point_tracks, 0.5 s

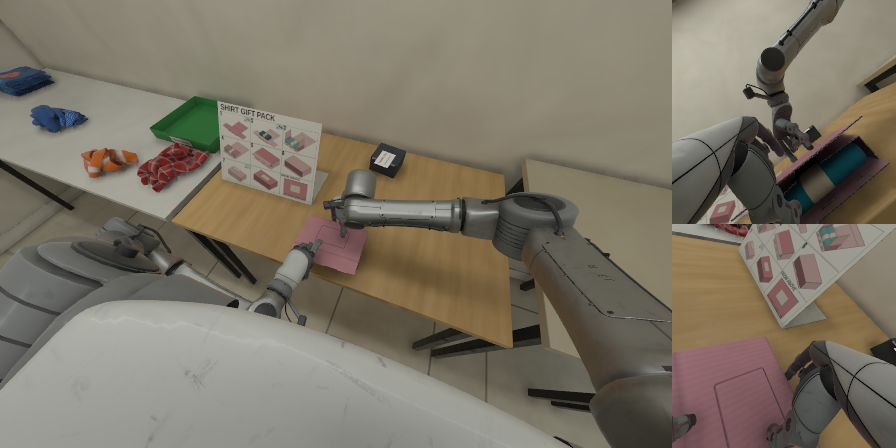R 7 9 766, -4 80 60, -28 -59 76, 44, tips 12 10 132, 16 94 136, 7 47 78, -11 44 69. L -63 95 685, 28 -13 95, -34 92 22, 44, tips 12 -10 132, 16 -93 134, 7 -47 80, -11 -43 71. Base. Head 21 56. Camera 705, 0 -55 -83
0: (338.9, 195.2, 0.693)
1: (339.9, 231.5, 0.742)
2: (334.4, 220.3, 0.790)
3: (0.012, 0.010, 0.132)
4: (0.016, 0.094, 0.136)
5: (0.007, 0.047, 0.078)
6: (-0.011, 0.044, 0.069)
10: (296.8, 266.2, 0.571)
11: (311.0, 263.3, 0.692)
12: (317.6, 244.7, 0.678)
13: (0.012, -0.010, 0.132)
14: (0.016, -0.093, 0.134)
15: (0.007, -0.047, 0.080)
16: (-0.011, -0.043, 0.071)
base: (0.000, 0.000, 0.000)
head: (0.365, 0.980)

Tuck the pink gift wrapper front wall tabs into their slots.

0: (338.9, 195.3, 0.693)
1: (340.2, 232.4, 0.739)
2: (334.1, 219.7, 0.793)
3: (0.011, 0.004, 0.134)
4: (0.016, 0.097, 0.136)
5: (0.007, 0.047, 0.080)
6: (-0.011, 0.044, 0.072)
10: (288.9, 251.7, 0.534)
11: (307.8, 253.1, 0.653)
12: (314.6, 232.8, 0.639)
14: (0.016, -0.093, 0.135)
15: (0.007, -0.047, 0.079)
16: (-0.011, -0.043, 0.070)
